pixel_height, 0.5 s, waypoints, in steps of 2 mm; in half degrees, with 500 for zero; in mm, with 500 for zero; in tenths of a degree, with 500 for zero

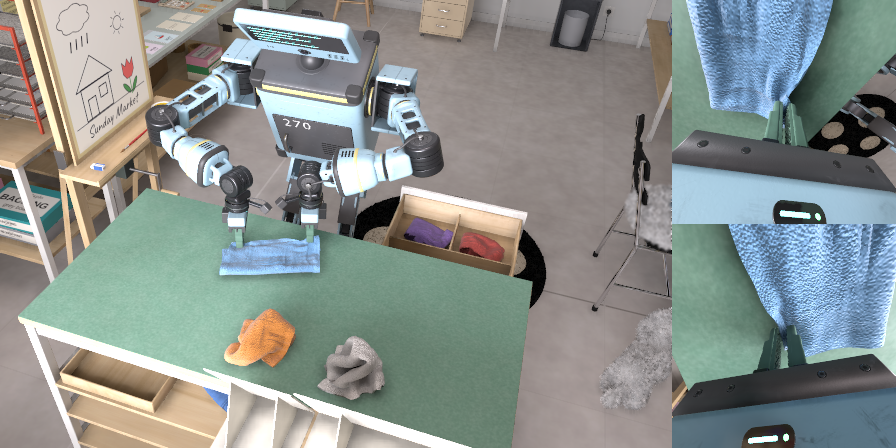R -239 1203 1402, 0 100 -8, 3 -8 -100, 10. L -33 1173 1400, 0 100 -1, 2 1 100, 6. Base. Camera 2019, 2 63 78, 100 -4 0

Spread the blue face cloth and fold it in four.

R239244406501500501497 L309236423500500500502 B500500500
